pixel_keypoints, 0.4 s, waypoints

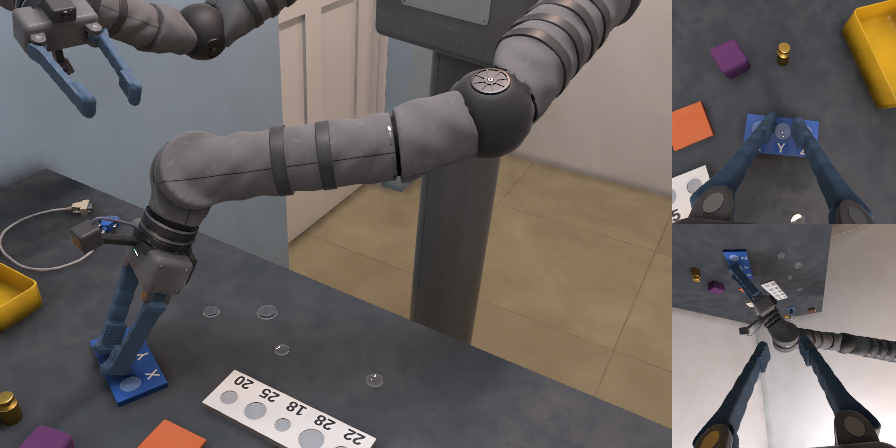R -287 -163 822, 61 73 -31, 72 -36 59, 46. L -269 156 786, -44 86 26, -49 -48 73, 24. Camera 1389, 0 -84 -55

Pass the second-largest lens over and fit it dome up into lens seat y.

R229219501249318501298299501 L316568501272669506285715493
